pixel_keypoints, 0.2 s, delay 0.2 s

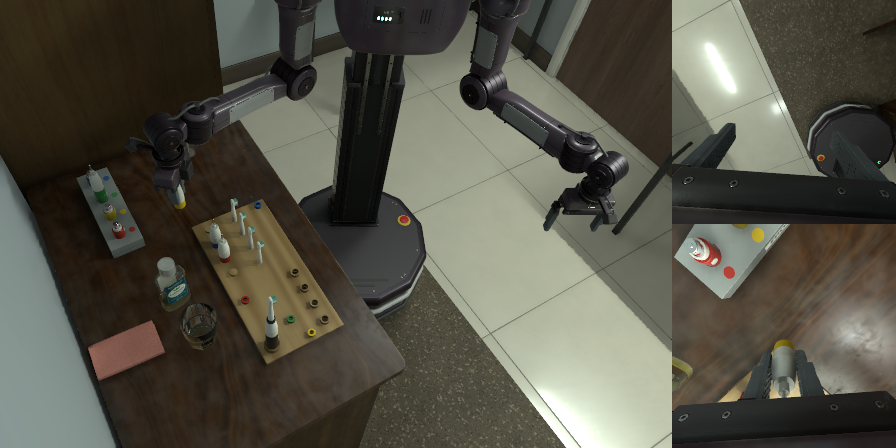R -381 -71 1437, -7 59 80, 16 -79 59, 26. L 580 4 1476, -7 59 81, -100 -1 -8, 110. Base. Camera 1256, 7 -59 -80

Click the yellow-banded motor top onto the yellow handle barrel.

R282392488291451492296436487 L752456500 B500500500
